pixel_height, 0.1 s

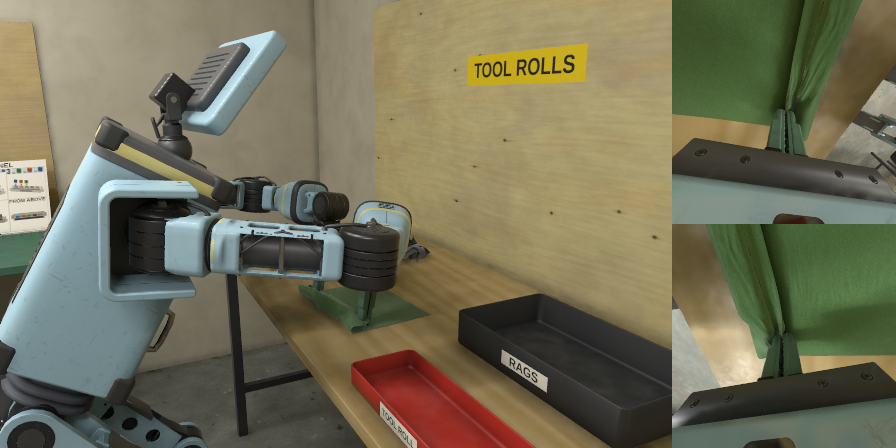R 52 479 1107, -17 98 -9, 84 19 51, 2. L -57 477 1284, -18 98 -11, -84 -21 -50, 2. Base. Camera 501, -1 24 97, 100 2 0

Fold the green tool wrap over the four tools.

R364314023500500501514 L317286024500500500514 B500500500
